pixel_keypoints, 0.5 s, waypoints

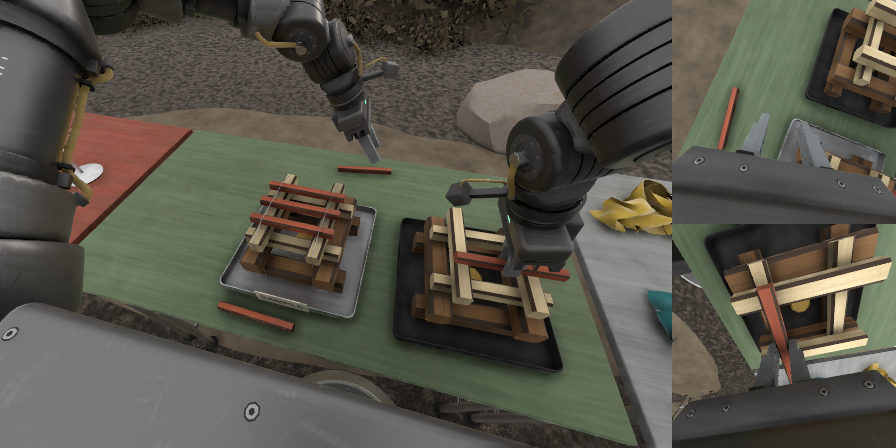R 266 59 390, 25 63 74, 21 -78 59, 15. L 83 -163 563, 47 57 67, -9 79 -61, 40. Base. Camera 522, 0 -61 -79

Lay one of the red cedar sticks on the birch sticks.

R687494553666577548664555535 L513316500 B500500500
